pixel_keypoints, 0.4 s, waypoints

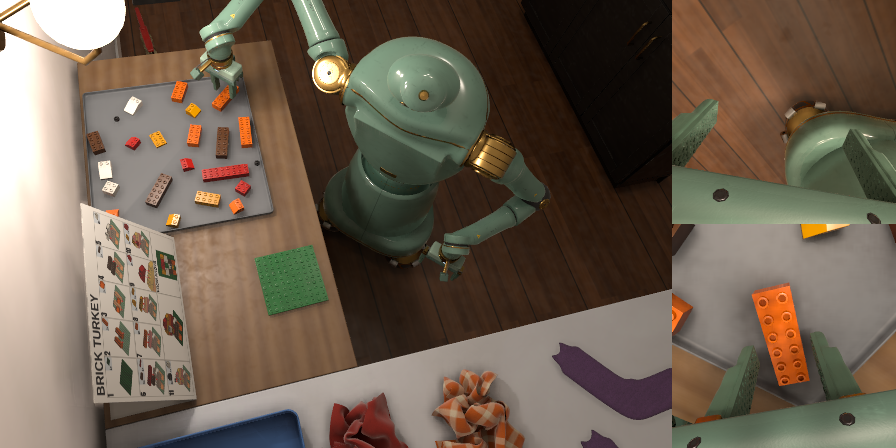R -329 -397 1556, -10 43 90, -87 -48 13, 46. L 342 148 1773, -11 42 90, -86 -49 13, 110. Base. Camera 2122, 11 -42 -90

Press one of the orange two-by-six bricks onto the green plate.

R386264513398313513380298512 L610544500 B500500500
